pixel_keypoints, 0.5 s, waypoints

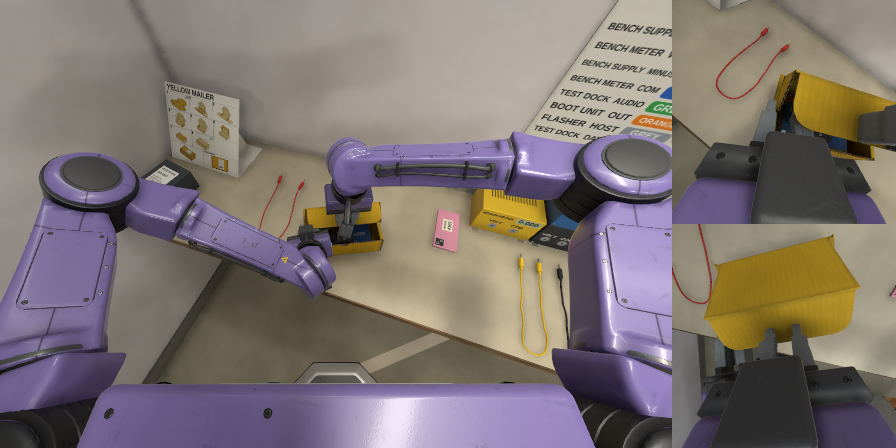R 24 -15 624, -1 41 91, 100 -9 5, 24. L -71 15 669, -12 -37 92, 98 -20 5, 24. Base. Head 0 56. Camera 685, 0 -56 -83

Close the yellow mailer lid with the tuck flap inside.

R512457502498495502519492503 L436496428457492453440489456 B500500500 E499500
